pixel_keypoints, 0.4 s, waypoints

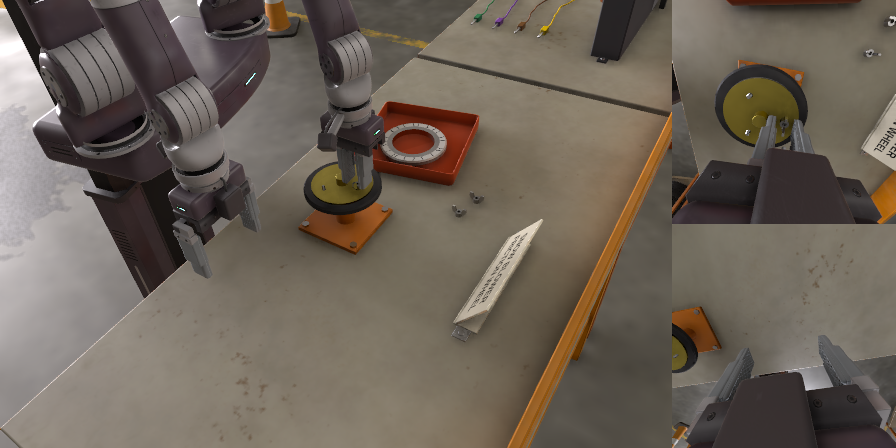R -156 29 812, 10 72 69, -57 61 -55, 94. L 36 -83 986, 10 72 68, 81 34 -48, 24. Base. Camera 750, -9 -72 -69

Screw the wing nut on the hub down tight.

R370432500 L519341497537437494511422499 B500500500
